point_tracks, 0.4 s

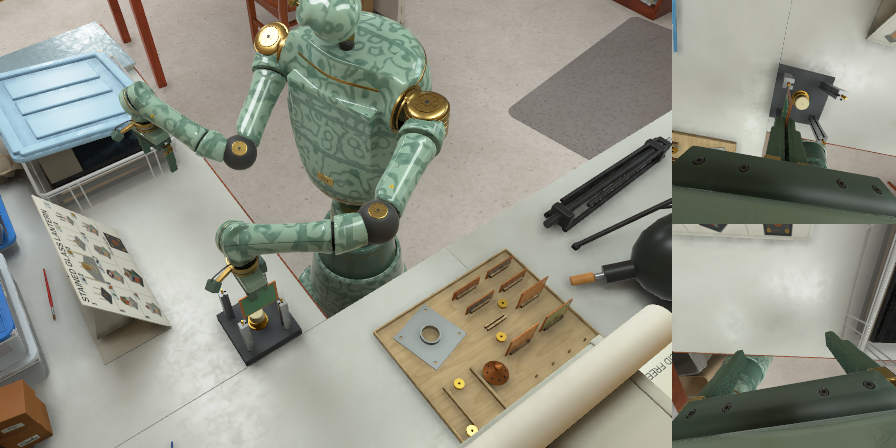R -503 -188 1599, 3 64 77, -77 -48 42, 110. L -196 165 1307, 3 63 77, -56 -63 54, 2. Base. Camera 2142, -2 -64 -77
0: (146.8, 124.6, 1.506)
1: (173.5, 167.1, 1.571)
2: (144.6, 147.3, 1.626)
10: (243.2, 264.2, 1.214)
11: (248.7, 290.6, 1.313)
12: (253.3, 297.2, 1.301)
base: (0.000, 0.000, 0.000)

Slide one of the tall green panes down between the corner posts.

0: (146.9, 124.6, 1.506)
1: (173.5, 167.1, 1.571)
2: (144.7, 147.3, 1.626)
10: (244.3, 267.7, 1.225)
11: (249.9, 293.9, 1.323)
12: (254.0, 299.9, 1.312)
